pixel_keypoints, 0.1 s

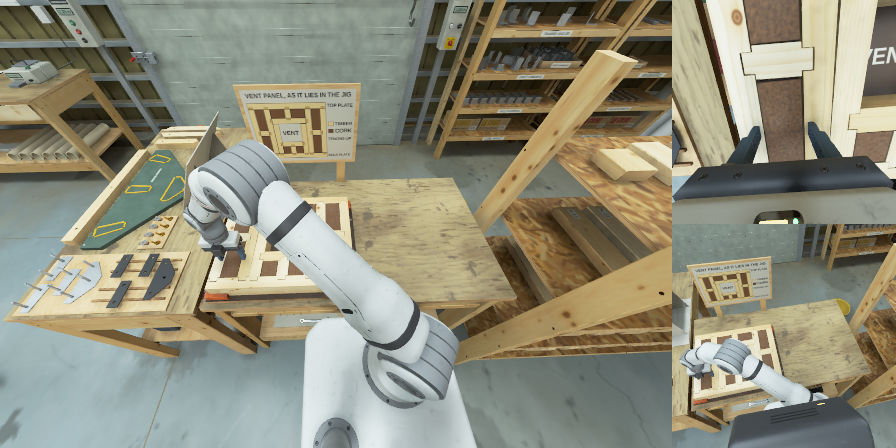R -362 114 782, 0 62 78, 100 -3 3, 67. Base. Head -2 52. Camera 779, 0 -62 -79

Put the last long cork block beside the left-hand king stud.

R382518499384548500409546499 B500500500 E500499
